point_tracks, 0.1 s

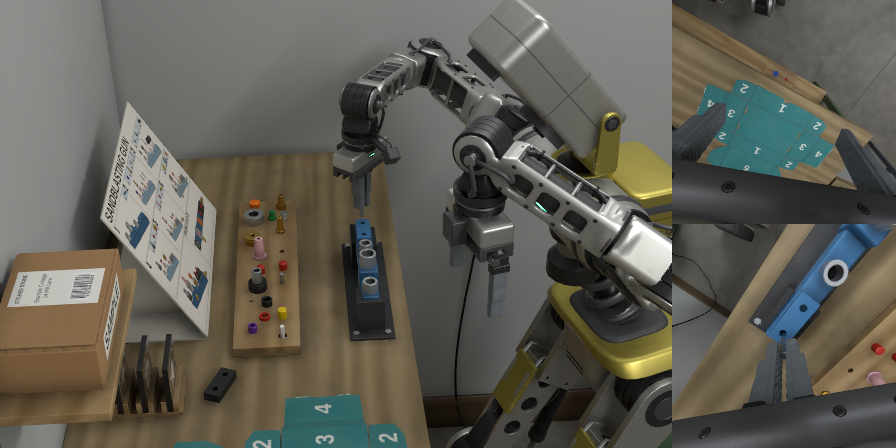R 49 -43 2105, 3 84 55, -60 45 -66, 6. L 188 78 1500, 3 84 55, 32 51 -80, 110. Camera 1244, -3 -84 -55
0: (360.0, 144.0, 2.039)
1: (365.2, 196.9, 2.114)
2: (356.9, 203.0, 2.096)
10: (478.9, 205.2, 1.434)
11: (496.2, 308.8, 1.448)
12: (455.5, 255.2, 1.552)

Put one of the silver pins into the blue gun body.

0: (360.0, 146.2, 2.042)
1: (364.8, 199.2, 2.115)
2: (357.4, 204.8, 2.099)
10: (478.8, 205.3, 1.434)
11: (496.2, 308.8, 1.448)
12: (455.5, 255.2, 1.552)
